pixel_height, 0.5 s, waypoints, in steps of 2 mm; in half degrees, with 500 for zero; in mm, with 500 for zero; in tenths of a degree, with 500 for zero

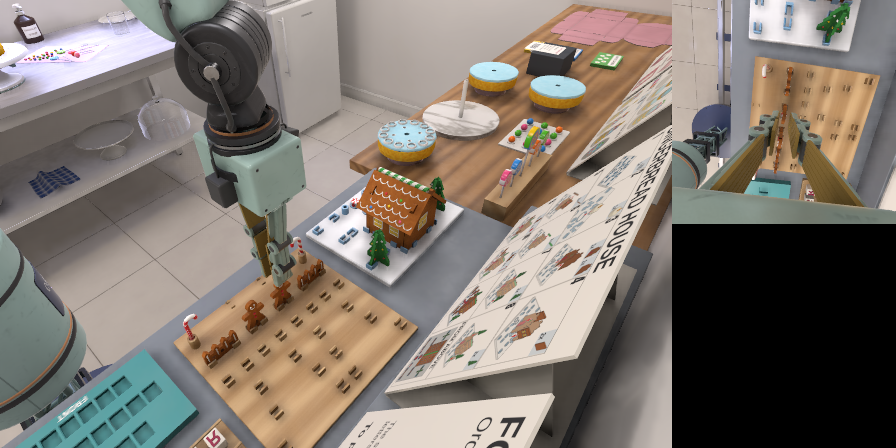R -127 488 440, -1 100 0, 73 1 -68, 18. Base. Camera 1494, -4 67 74, 100 6 0

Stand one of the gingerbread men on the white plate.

R277281483500501500500 B500500500
